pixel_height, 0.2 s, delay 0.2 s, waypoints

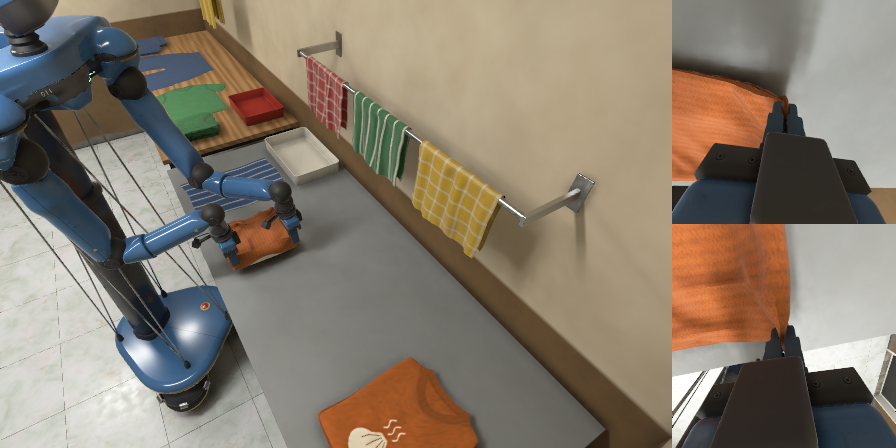R -370 1054 900, 12 99 -1, 49 -7 -87, 8. L -167 1055 1009, 12 99 -2, 49 -8 -87, 9. Base. Camera 1133, -1 70 72, 100 1 0

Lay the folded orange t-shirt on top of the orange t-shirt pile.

R231250122498500487496 L292228122499500487497 B500500500
